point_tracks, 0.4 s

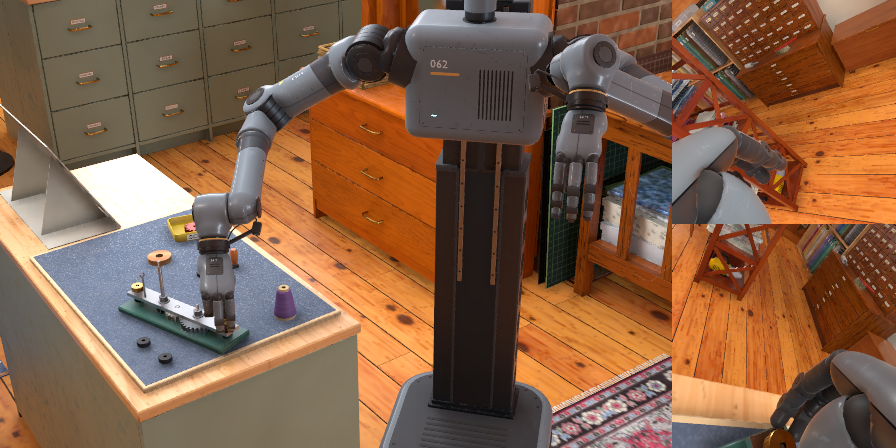R -220 193 1900, 3 89 46, 8 46 -89, 26, tips 15 25 124, 25 68 124, 6 67 124, -13 42 59. L 372 -46 1518, 4 89 45, 28 -44 85, 96, tips 17 13 122, 29 -106 123, 6 -107 125, -18 -107 121. Base. Camera 1094, -3 -89 -45
0: (220.9, 267.6, 1.844)
1: (226.1, 313.0, 1.920)
2: (225.4, 325.6, 1.879)
3: (0.015, 0.025, 0.124)
4: (0.025, 0.068, 0.124)
5: (0.006, 0.067, 0.124)
6: (-0.013, 0.042, 0.059)
10: (571.8, 124.5, 1.464)
11: (568.8, 179.9, 1.567)
12: (563.6, 210.1, 1.468)
13: (0.017, 0.013, 0.122)
14: (0.029, -0.106, 0.123)
15: (0.006, -0.107, 0.125)
16: (-0.018, -0.107, 0.121)
base: (0.000, 0.000, 0.000)

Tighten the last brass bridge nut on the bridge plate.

0: (219.4, 266.6, 1.845)
1: (216.6, 314.4, 1.914)
2: (232.6, 322.5, 1.886)
3: (0.016, 0.025, 0.124)
4: (0.025, 0.069, 0.124)
5: (0.006, 0.068, 0.124)
6: (-0.013, 0.041, 0.063)
10: (571.9, 124.6, 1.463)
11: (568.9, 180.0, 1.567)
12: (563.8, 210.3, 1.468)
